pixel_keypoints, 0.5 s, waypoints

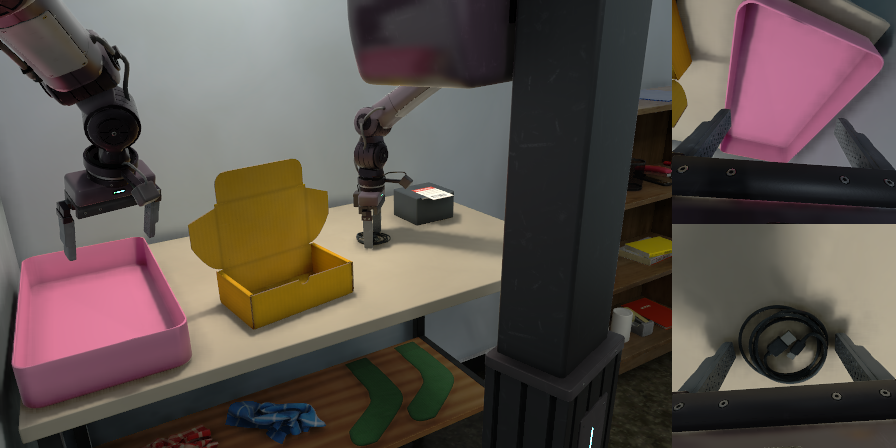R 94 28 1369, 4 94 33, -25 33 -91, 106. L -340 23 818, -24 77 60, -73 26 -63, 110. Base. Camera 500, -5 -94 -33

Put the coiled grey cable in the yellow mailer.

R535447500540503496532527504 L275425500 B501500500
